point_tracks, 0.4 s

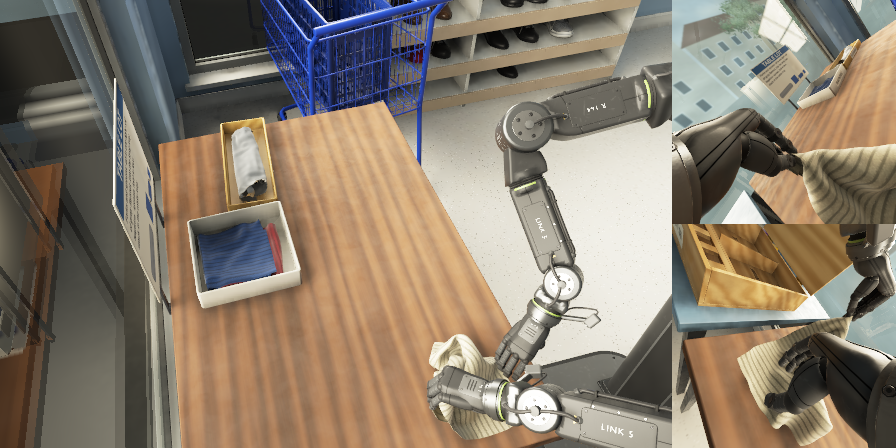R 370 284 1103, 2 68 73, -70 53 -48, 40, tips 13 13 104, 18 65 106, 3 65 105, -11 66 102, -23 68 91. L 183 298 984, -34 47 81, 82 58 1, 0, tips 11 -32 105, 20 -40 105, 2 -40 106, -11 -38 102, -24 -40 92. Base. Camera 1906, -3 -67 -74
0: (534.4, 332.6, 1.016)
1: (527.7, 355.2, 1.117)
2: (511.8, 374.8, 1.089)
3: (0.013, 0.013, 0.104)
4: (0.018, 0.065, 0.106)
5: (0.003, 0.065, 0.105)
6: (-0.011, 0.066, 0.102)
7: (-0.023, 0.068, 0.091)
10: (474.2, 372.7, 0.887)
11: (441.9, 392.8, 0.984)
12: (432.7, 386.4, 0.984)
13: (0.011, -0.032, 0.105)
14: (0.020, -0.040, 0.105)
15: (0.002, -0.040, 0.106)
16: (-0.011, -0.038, 0.102)
17: (-0.024, -0.040, 0.092)
base: (0.000, 0.000, 0.000)

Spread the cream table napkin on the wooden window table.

0: (534.6, 343.4, 1.007)
1: (530.4, 367.4, 1.106)
2: (508.4, 382.0, 1.085)
3: (0.012, 0.013, 0.105)
7: (-0.023, 0.067, 0.092)
10: (470.3, 381.6, 0.895)
11: (439.1, 399.8, 0.993)
12: (430.3, 393.0, 0.994)
13: (0.015, -0.051, 0.097)
14: (0.017, -0.031, 0.100)
15: (0.004, -0.032, 0.102)
